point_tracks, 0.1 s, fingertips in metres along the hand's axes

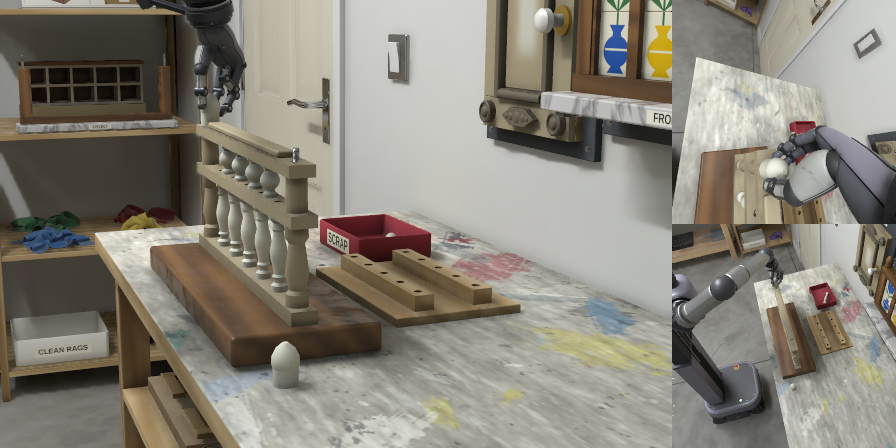R -177 -167 1463, -16 98 -8, 48 15 87, 21, tips 11 21 104, 21 53 105, 4 55 105, -8 35 48. Base. Camera 364, 0 -98 -20
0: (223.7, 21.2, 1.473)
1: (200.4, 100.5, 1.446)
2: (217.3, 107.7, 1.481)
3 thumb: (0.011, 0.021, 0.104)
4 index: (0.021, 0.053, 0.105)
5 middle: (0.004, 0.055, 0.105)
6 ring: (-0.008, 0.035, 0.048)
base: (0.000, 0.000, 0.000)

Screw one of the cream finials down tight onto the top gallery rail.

0: (234.0, 22.0, 1.451)
1: (200.5, 102.2, 1.457)
2: (218.0, 107.6, 1.466)
3 thumb: (0.015, 0.046, 0.095)
4 index: (0.018, 0.042, 0.101)
5 middle: (0.004, 0.039, 0.098)
